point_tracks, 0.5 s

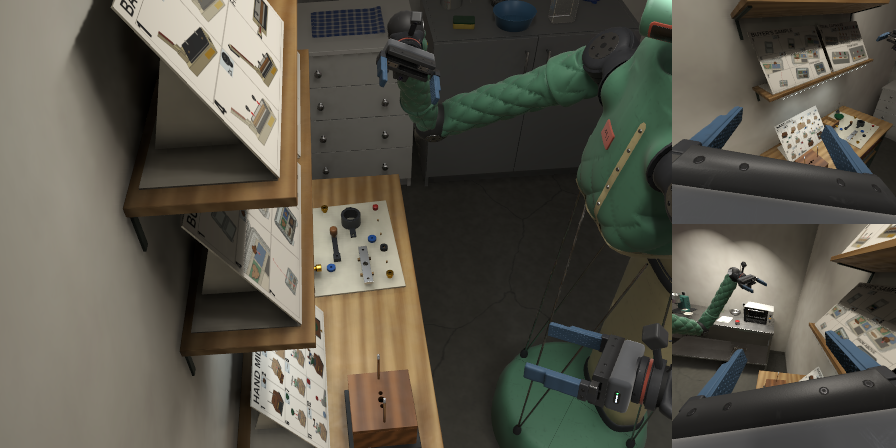R 154 -283 1373, -3 78 -63, -93 -26 -27, 110. L 300 181 937, -85 -21 49, 53 -34 78, 110. Base. Camera 1495, -5 -70 -72
0: (406.4, 52.7, 1.449)
1: (436.2, 97.4, 1.391)
2: (380.4, 78.1, 1.355)
10: (634.7, 377.2, 0.879)
11: (557.1, 328.5, 0.988)
12: (531.4, 373.3, 0.887)
base: (0.000, 0.000, 0.000)

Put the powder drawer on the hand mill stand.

0: (403.8, 51.0, 1.459)
1: (433.3, 95.0, 1.400)
2: (377.7, 75.8, 1.365)
10: (629.2, 368.0, 0.884)
11: (552.6, 321.1, 0.993)
12: (526.4, 364.3, 0.892)
base: (-0.009, 0.022, 0.030)
